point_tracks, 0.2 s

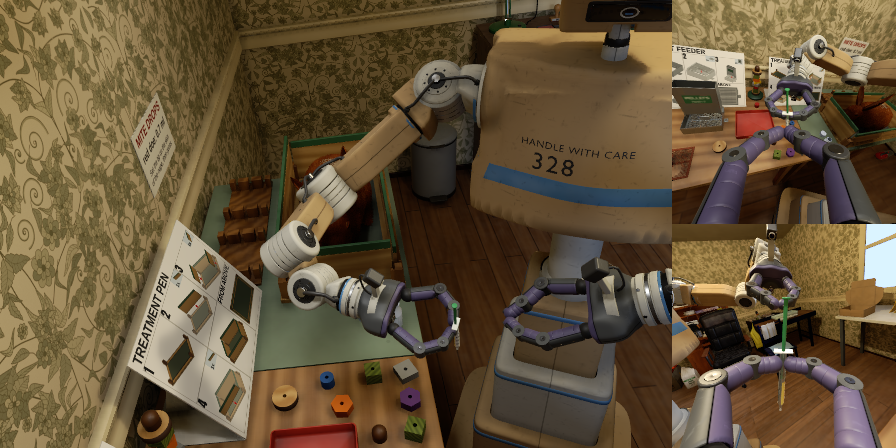R 176 151 775, 90 22 -38, -40 77 -50, 1, tips 0 -10 130, 0 8 131. L 234 123 708, -77 24 59, 19 -80 56, 0, tips 0 7 146, 0 -6 146. Base. Camera 984, -12 -78 -61
0: (379.8, 305.0, 0.820)
1: (459.7, 321.9, 0.780)
2: (455.6, 334.5, 0.770)
3: (0.000, -0.010, 0.130)
4: (0.000, 0.008, 0.131)
10: (612.2, 303.1, 0.637)
11: (513.8, 309.8, 0.714)
12: (513.8, 323.6, 0.702)
13: (0.000, 0.007, 0.146)
14: (0.000, -0.006, 0.146)
base: (0.000, 0.000, 0.000)

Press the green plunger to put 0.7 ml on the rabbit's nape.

0: (381.8, 301.2, 0.804)
1: (464.9, 309.6, 0.771)
2: (462.5, 322.4, 0.761)
3: (0.000, -0.004, 0.126)
4: (0.000, -0.002, 0.125)
10: (612.5, 302.8, 0.635)
11: (513.7, 309.6, 0.712)
12: (513.8, 323.4, 0.700)
13: (0.000, 0.004, 0.145)
14: (0.000, -0.003, 0.145)
